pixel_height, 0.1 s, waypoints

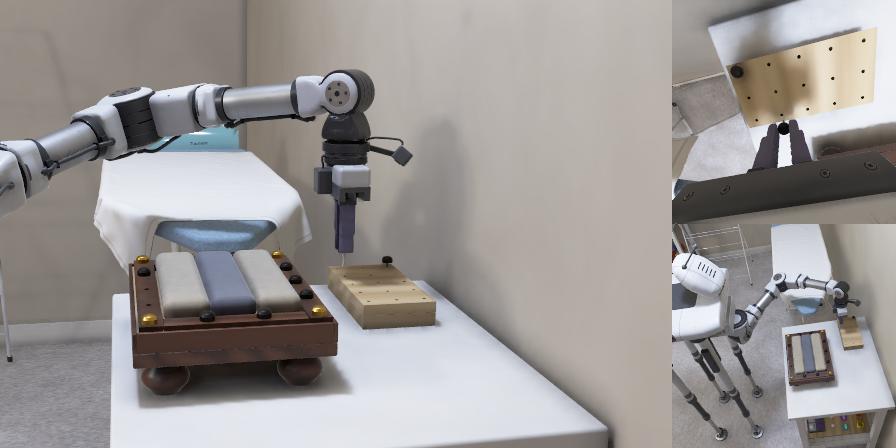R 19 296 1284, 1 100 0, 24 0 -97, 15. Base. Camera 384, 0 20 98, 100 -2 0

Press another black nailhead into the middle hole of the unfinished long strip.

R325226118500500500485 B500500500
